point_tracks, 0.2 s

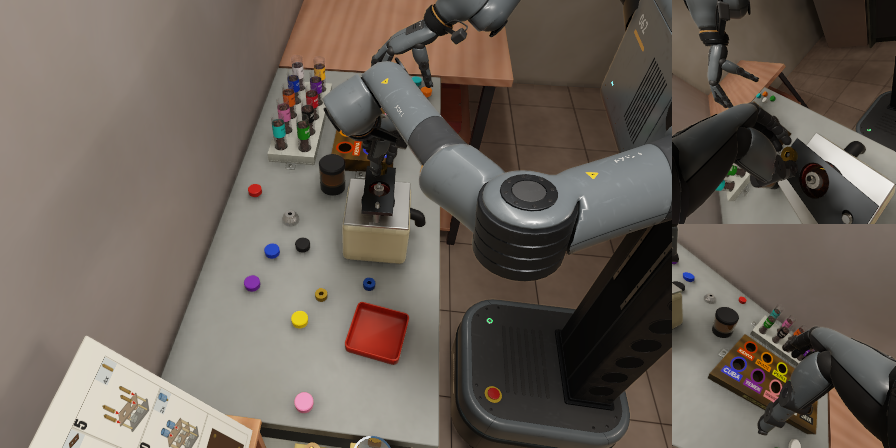R 149 -323 1116, 2 65 76, -99 -12 12, 96, tips 17 -13 122, 29 106 123, 6 107 125, -18 107 121. L 88 -118 964, 2 66 75, -45 68 -58, 25, tips 17 -26 124, 25 -67 125, 6 -67 124, -13 -40 66. Base. Camera 1642, -2 -65 -76
0: (406.3, 28.6, 1.024)
1: (427.3, 81.2, 1.109)
2: (375.5, 77.0, 1.123)
3: (0.017, -0.013, 0.122)
4: (0.029, 0.106, 0.123)
5: (0.006, 0.107, 0.125)
6: (-0.018, 0.107, 0.121)
10: (383.9, 111.0, 0.873)
11: (375.7, 169.3, 0.951)
12: (385.0, 155.2, 0.977)
13: (0.017, -0.026, 0.124)
14: (0.025, -0.067, 0.125)
15: (0.006, -0.067, 0.124)
16: (-0.013, -0.040, 0.066)
base: (0.000, 0.000, 0.000)

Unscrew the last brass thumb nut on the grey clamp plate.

0: (406.3, 28.6, 1.025)
1: (427.3, 81.2, 1.110)
2: (375.6, 77.0, 1.123)
10: (384.1, 110.2, 0.873)
11: (371.5, 166.3, 0.955)
12: (389.7, 156.9, 0.972)
